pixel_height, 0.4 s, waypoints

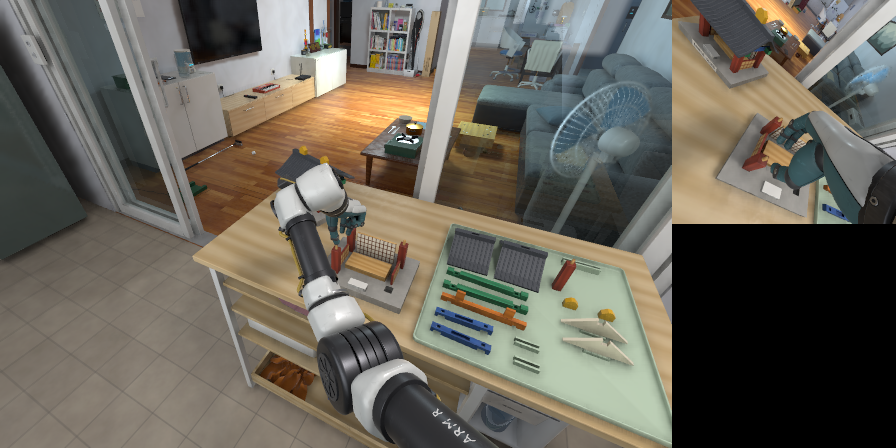R 17 485 601, 2 100 0, 48 -1 88, 30, tips 15 25 124, 24 69 126, 6 69 125, -10 41 62, -21 40 56. Base. Camera 630, 1 60 80, 100 -1 0

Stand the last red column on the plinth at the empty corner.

R408235154500499501500t500499500i500500500m500500500r500499503l500500502 B500500500
